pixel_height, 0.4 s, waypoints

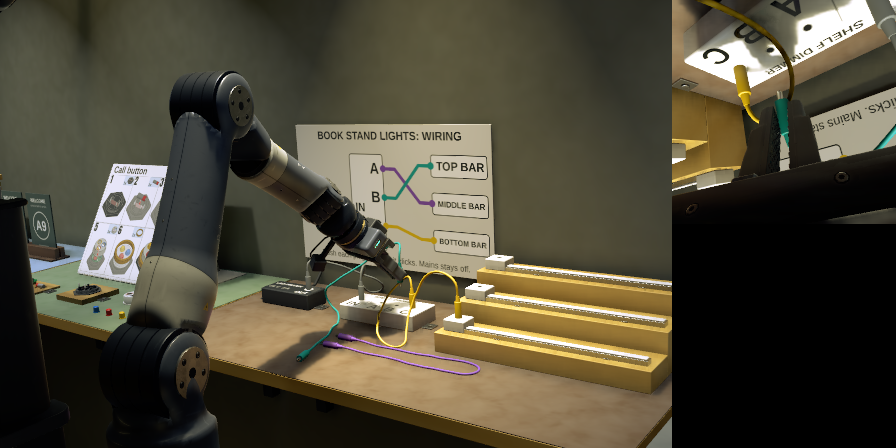R 85 400 1482, 59 72 36, -52 0 85, 10. Base. Camera 497, -1 20 98, 100 7 0

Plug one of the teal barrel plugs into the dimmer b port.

R392282077501500501490 B500500500
